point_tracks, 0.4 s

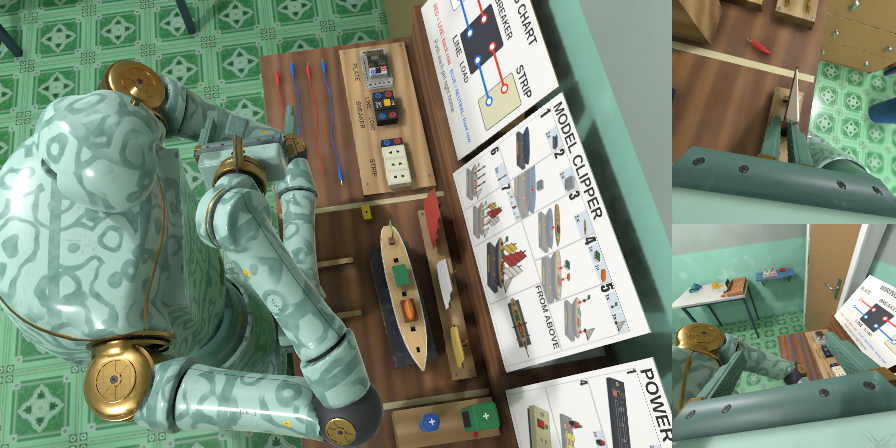R -126 -152 853, -1 -71 71, 99 -12 -11, 110. L -44 288 1166, 10 80 59, -99 14 -2, 11. Base. Camera 1225, -3 -37 -93
0: (241.1, 172.2, 0.768)
1: (207.6, 126.3, 0.860)
2: (292.7, 113.8, 0.845)
10: (305.9, 323.4, 1.096)
11: (306.0, 366.1, 1.166)
12: (321.1, 363.9, 1.167)
base: (0.000, 0.000, 0.000)

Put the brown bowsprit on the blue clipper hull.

0: (241.1, 172.1, 0.768)
1: (207.6, 126.3, 0.860)
2: (292.7, 113.7, 0.845)
10: (311.2, 318.4, 1.062)
11: (313.7, 362.0, 1.133)
12: (323.7, 360.4, 1.134)
